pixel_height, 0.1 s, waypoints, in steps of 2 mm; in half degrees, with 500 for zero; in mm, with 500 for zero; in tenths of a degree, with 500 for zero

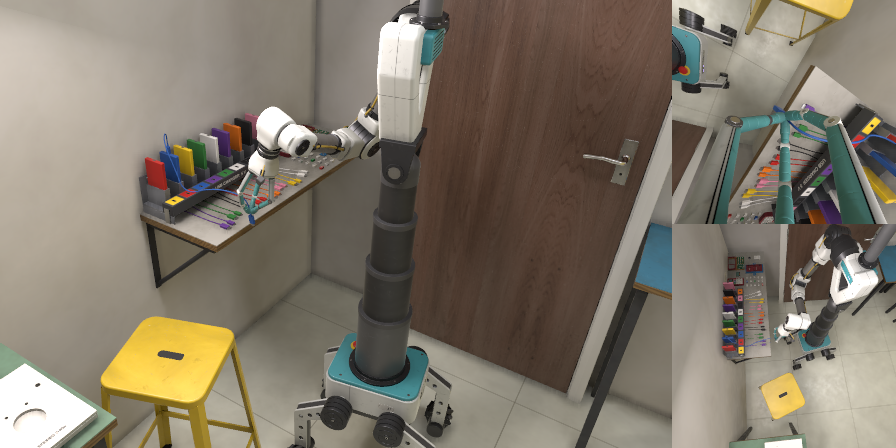R -209 829 1425, -27 95 16, -81 -31 49, 0, tips 0 -3 200, 5 3 200, -4 5 200. Base. Camera 1737, 2 52 85, 100 -4 0

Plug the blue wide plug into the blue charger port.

R236187474497499495535t500523490i472484485m528482484 B500500500
